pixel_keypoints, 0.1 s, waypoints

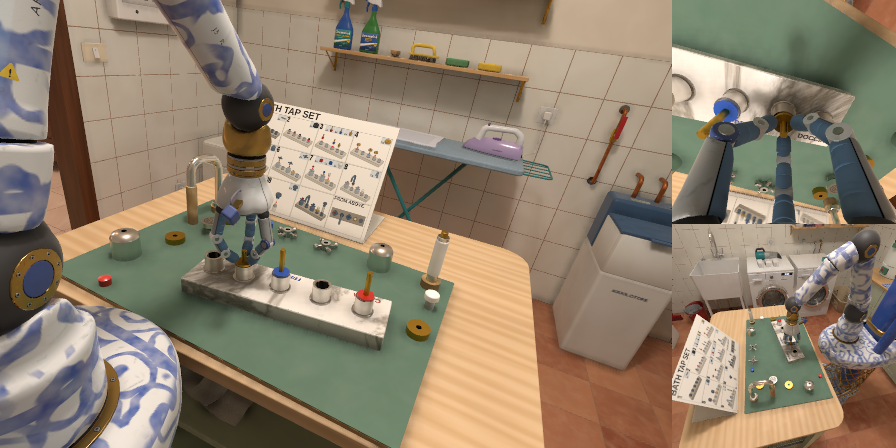R -160 51 648, -13 89 43, -85 -33 41, 19, tips 0 -18 146, 15 9 146, -15 8 146. Base. Camera 440, 13 -89 -44

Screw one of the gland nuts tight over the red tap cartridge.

R409438491417541491399528495t500500500i500500500m500500500
